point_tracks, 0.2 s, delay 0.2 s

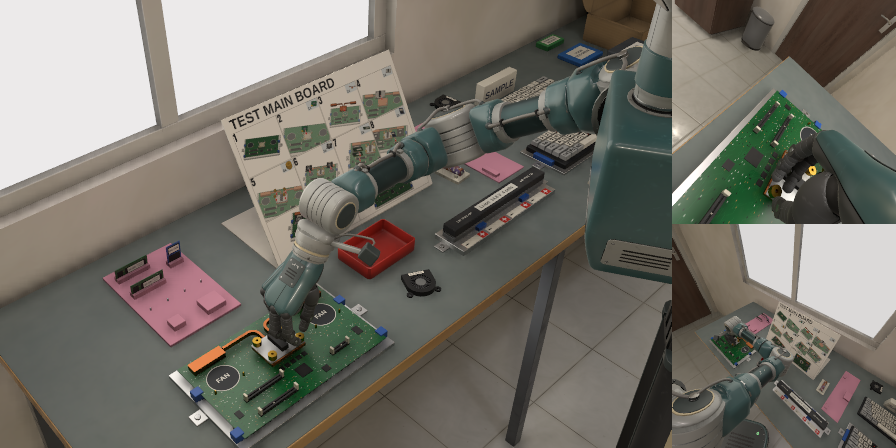R -61 176 1288, 6 73 68, -69 52 -50, 10, tips 11 34 124, 24 61 125, 5 56 123, -9 41 58, -22 41 52. Base. Camera 1802, 0 -78 -63
0: (290.9, 280.4, 1.207)
1: (304.5, 325.2, 1.296)
2: (291.5, 335.9, 1.281)
3: (0.011, 0.034, 0.124)
4: (0.024, 0.061, 0.125)
5: (0.005, 0.056, 0.123)
6: (-0.009, 0.041, 0.058)
7: (-0.022, 0.041, 0.052)
base: (0.000, 0.000, 0.000)

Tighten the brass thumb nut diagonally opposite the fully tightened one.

0: (295.4, 283.1, 1.207)
1: (298.2, 323.2, 1.304)
2: (298.0, 340.7, 1.277)
3: (0.014, 0.032, 0.125)
4: (0.024, 0.062, 0.125)
5: (0.007, 0.063, 0.125)
6: (-0.010, 0.041, 0.064)
7: (-0.021, 0.040, 0.058)
